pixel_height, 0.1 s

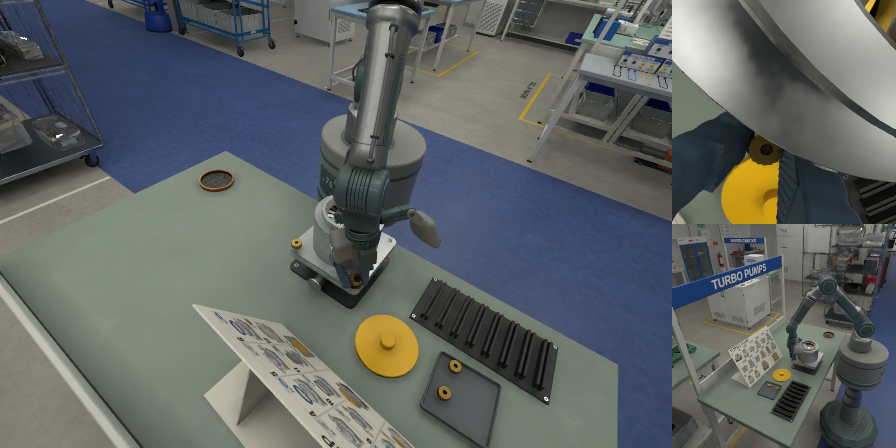R 107 548 410, 14 99 4, 96 -14 25, 25. Base. Camera 647, 7 69 72, 100 -10 0

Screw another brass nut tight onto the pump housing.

R361275100501500497515 B500500500
